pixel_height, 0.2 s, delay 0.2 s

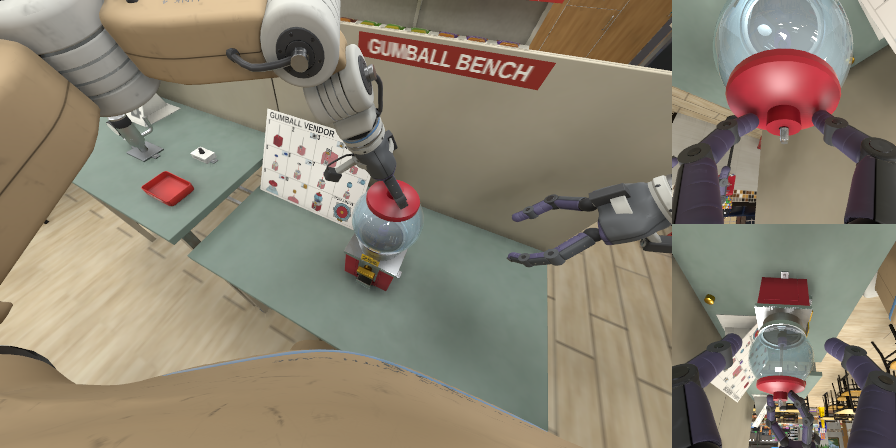R 319 329 210, -44 86 24, -48 0 -88, 76, tips 0 -47 146, 0 46 146. L 115 327 317, 47 87 14, -29 1 96, 49, tips 0 34 146, 0 -31 146. Base. Head 6 54. Camera 663, 0 81 58, 100 0 0

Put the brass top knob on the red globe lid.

R519234334500500500501t500500500i500500500 L381181366500500500499t500498500i500499501 B500500500
